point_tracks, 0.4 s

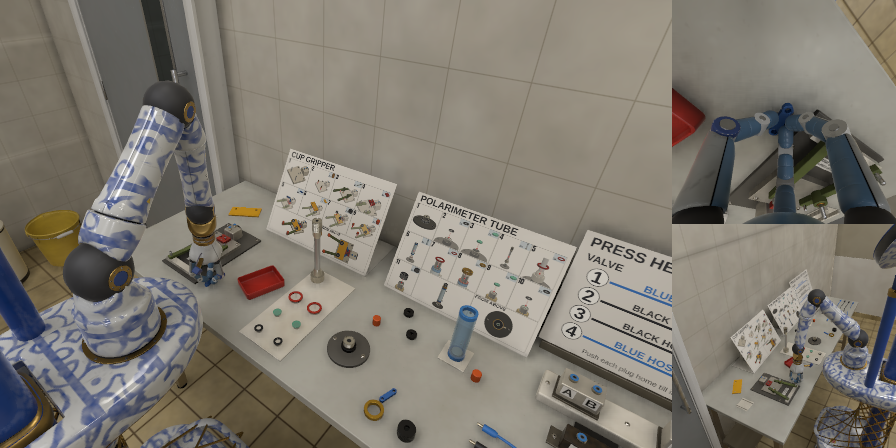R -382 163 1187, -10 80 60, -87 -36 34, 7, tips 0 -16 145, 7 6 143, -7 6 143. Base. Camera 1631, 2 -82 -57
0: (204.4, 246.8, 1.116)
1: (211.8, 278.9, 1.183)
2: (205.0, 275.2, 1.192)
3: (0.000, -0.016, 0.145)
4: (0.007, 0.006, 0.143)
5: (-0.007, 0.006, 0.143)
base: (0.000, 0.000, 0.000)

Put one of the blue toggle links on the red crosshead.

0: (204.2, 245.8, 1.114)
1: (210.6, 277.5, 1.182)
2: (205.6, 274.7, 1.189)
3: (0.000, -0.009, 0.142)
4: (0.003, 0.002, 0.140)
5: (-0.003, 0.002, 0.140)
